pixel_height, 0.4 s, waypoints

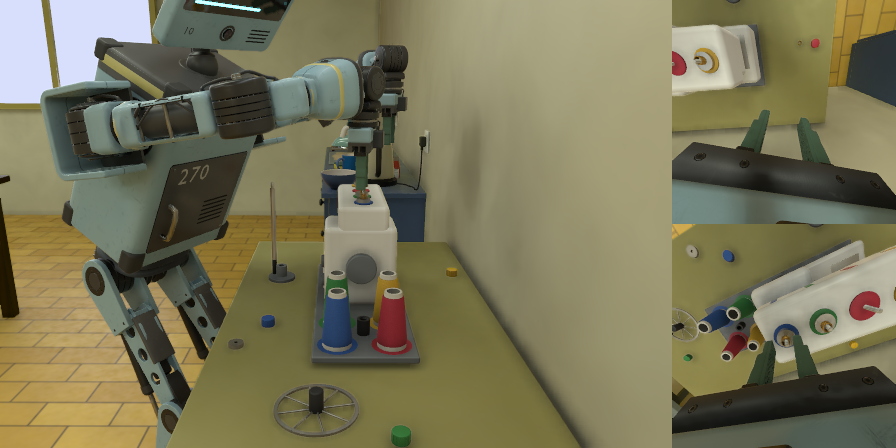R 57 227 1146, 0 100 0, 17 0 99, 26. L 143 171 1465, 0 100 0, 29 0 96, 40. Base. Camera 517, 0 27 96, 100 0 0

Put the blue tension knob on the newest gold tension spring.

R329186288500501500516 L388138347 B500500500
